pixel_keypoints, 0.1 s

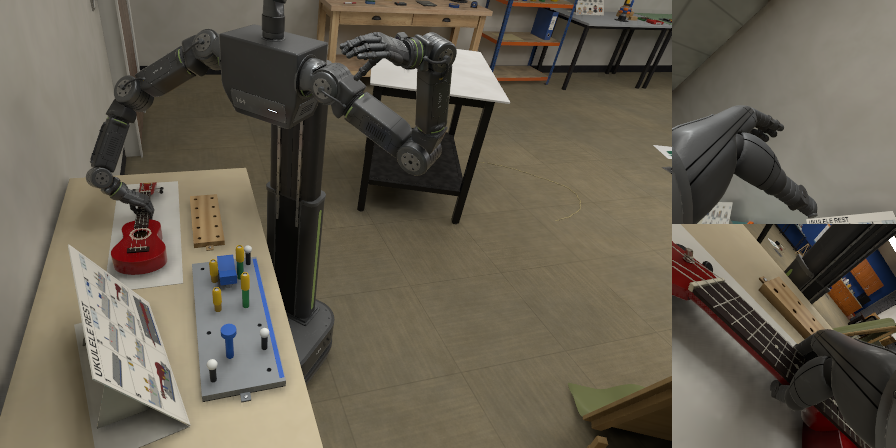R -667 -26 1653, 2 83 56, 96 -18 23, 3, tips 14 32 102, 17 52 103, 3 45 104, -10 50 102, -23 62 91. L 33 -334 982, -87 47 12, 29 30 91, 81, tips 13 10 103, 18 -89 104, 3 -90 105, -11 -90 102, -24 -88 86. Base. Camera 1844, 9 -81 -58

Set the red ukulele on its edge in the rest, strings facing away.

R300436490307481491311480490t502524488i500486494m501491496r500495498l501496500 L566213500521280500508235500 B500500500
